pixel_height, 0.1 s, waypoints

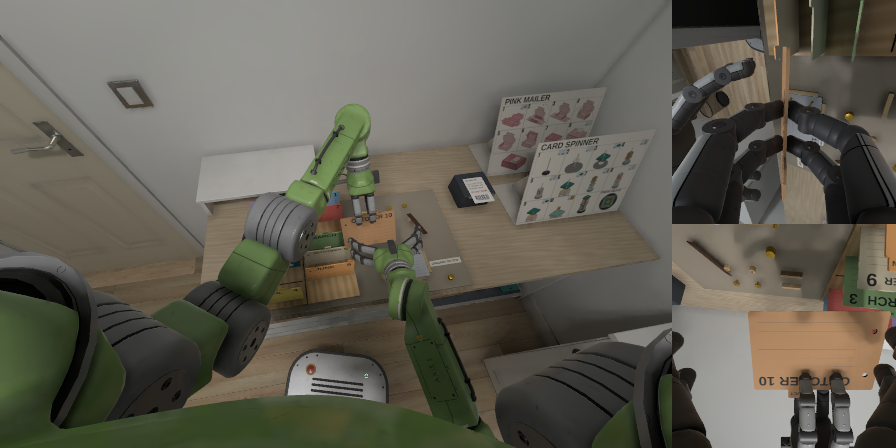R 133 647 340, -2 58 82, -98 15 -13, 126, tips 18 -91 135, 18 91 135, -18 91 136, -18 -91 135. L 80 623 390, 16 88 -45, -5 47 88, 0, tips 18 7 145, 18 -6 146, -18 -5 146, -18 7 146. Base. Camera 854, 0 86 52, 100 0 0

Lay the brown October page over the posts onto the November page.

R379235218510499501500t500500500i500501499m500501499r500501500 L374216229496500496501t500480488i500530480m500530480r500470481 B500499500
